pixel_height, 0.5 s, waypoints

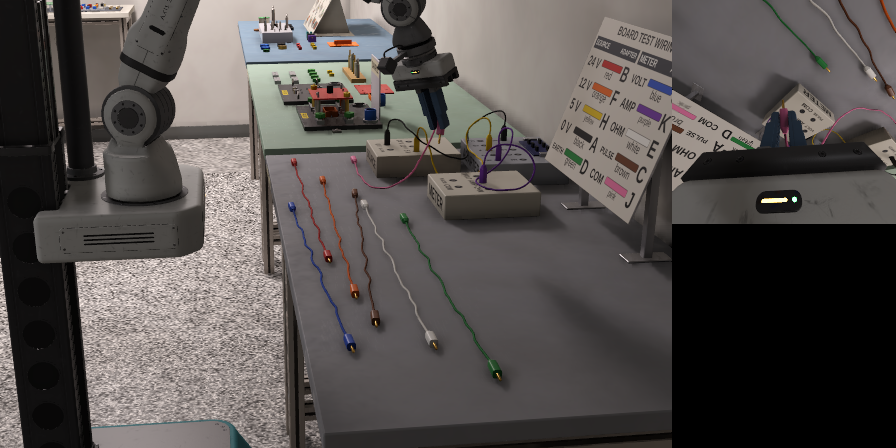R 184 388 1739, 31 95 7, -76 20 62, 11. Base. Camera 590, 0 32 95, 100 1 0

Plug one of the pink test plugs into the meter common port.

R450124182536521483489 B500500500
